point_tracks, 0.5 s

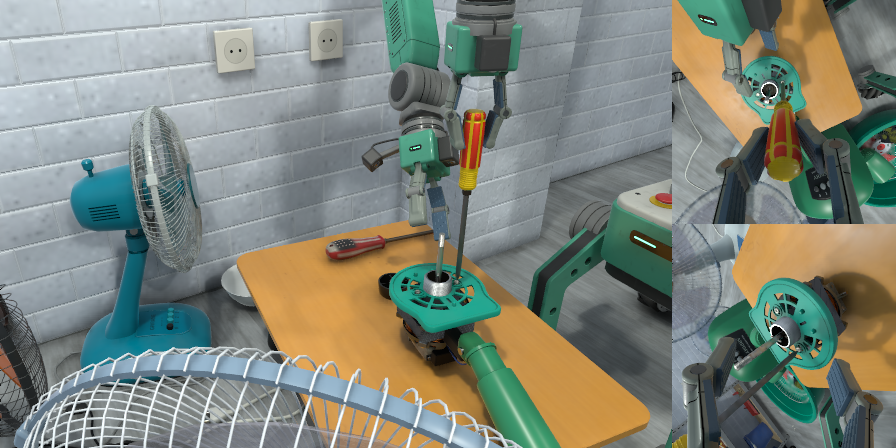R 134 5 804, 3 96 -29, 50 23 83, 81. L 167 -105 695, 2 89 45, 99 -6 8, 24. Base. Camera 788, 0 -89 -46
0: (423.2, 148.4, 0.839)
1: (416.2, 217.8, 0.762)
2: (441.8, 234.2, 0.846)
10: (481.6, 34.5, 0.640)
11: (489.1, 136.1, 0.696)
12: (454.3, 137.8, 0.693)
base: (0.000, 0.000, 0.000)

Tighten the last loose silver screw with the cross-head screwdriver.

0: (423.0, 148.4, 0.839)
1: (415.9, 217.7, 0.762)
2: (441.6, 234.2, 0.846)
10: (484.2, 34.4, 0.639)
11: (473.9, 133.9, 0.704)
12: (473.0, 139.2, 0.687)
